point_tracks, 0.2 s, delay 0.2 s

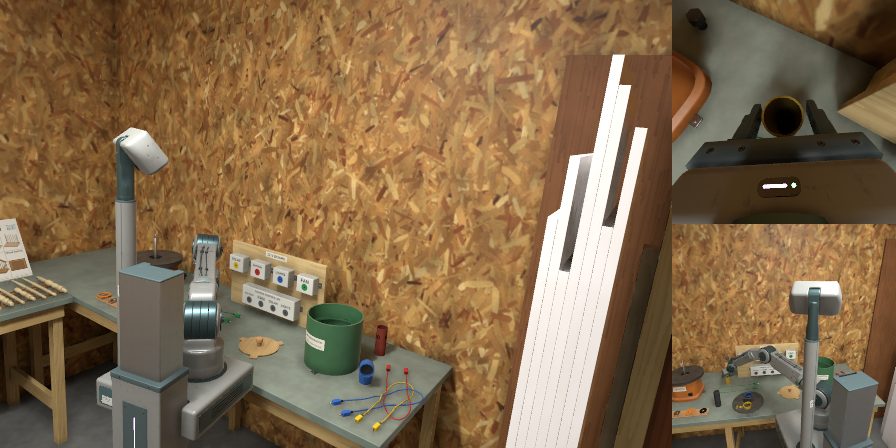R -598 289 2260, -8 58 81, 100 7 5, 63. Base. Camera 892, 8 -97 -22
0: (205.3, 271.5, 2.163)
1: (199.8, 283.5, 2.258)
2: (217.6, 284.6, 2.262)
base: (0.000, 0.000, 0.000)

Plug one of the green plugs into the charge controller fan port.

0: (202.4, 264.0, 2.092)
1: (198.6, 276.7, 2.190)
2: (216.5, 278.3, 2.188)
